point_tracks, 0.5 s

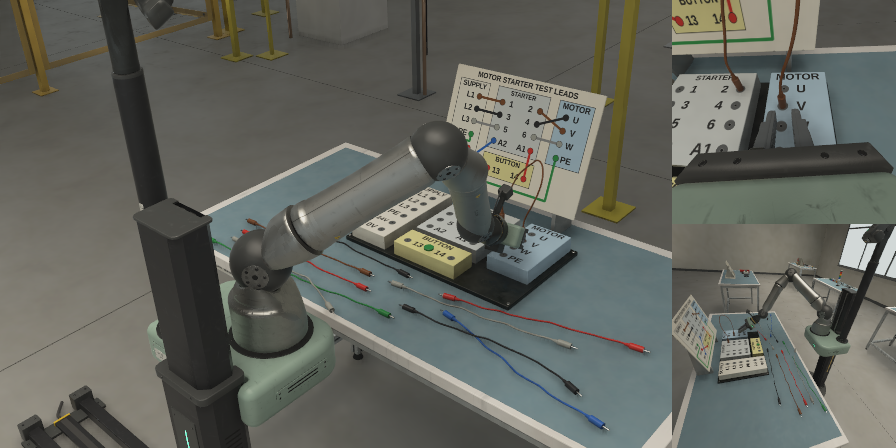R 411 29 1837, 55 13 82, 78 26 -56, 20. Base. Camera 1888, -7 -87 -49
0: (493.8, 229.4, 1.738)
1: (506.3, 233.3, 1.848)
2: (522.1, 238.0, 1.826)
base: (0.000, 0.000, 0.000)

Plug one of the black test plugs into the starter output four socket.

0: (484.8, 204.6, 1.700)
1: (498.4, 226.6, 1.801)
2: (512.7, 232.6, 1.774)
